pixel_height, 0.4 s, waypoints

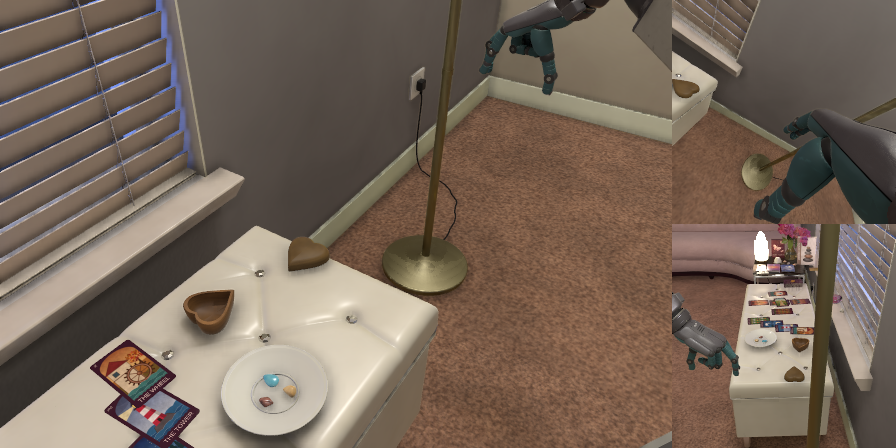R 297 406 906, 0 100 0, -73 0 69, 93, tips 15 -10 122, 24 103 119, 6 105 123, -9 32 79, -19 33 71. Camera 700, 0 62 78, 100 1 0

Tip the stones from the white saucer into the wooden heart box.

R514079287500500500500t500500500i500500500m499500500r500500500l500500501
